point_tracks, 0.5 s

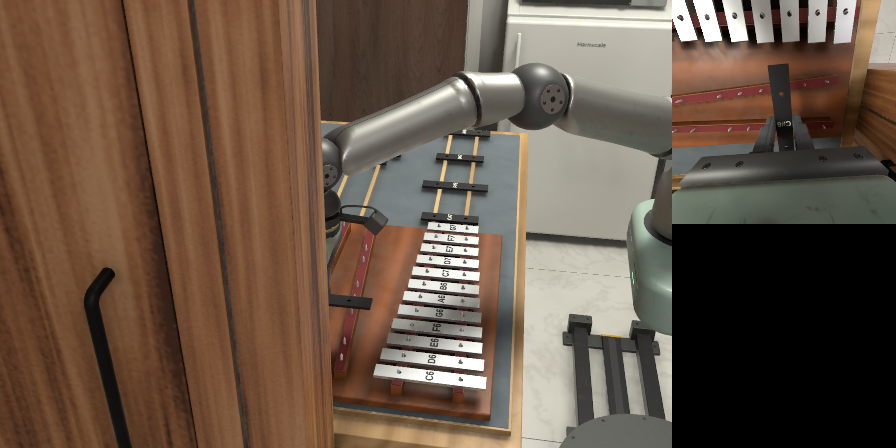R -22 108 1237, 3 85 53, -20 53 -83, 24. Base. Camera 1714, -3 -85 -53
0: (317.2, 227.7, 1.173)
1: (323.5, 286.2, 1.255)
2: (317.3, 303.4, 1.219)
base: (0.000, 0.000, 0.000)

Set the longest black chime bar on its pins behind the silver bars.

0: (317.7, 227.8, 1.174)
1: (323.9, 286.7, 1.255)
2: (317.9, 302.8, 1.221)
base: (-0.003, 0.079, -0.001)
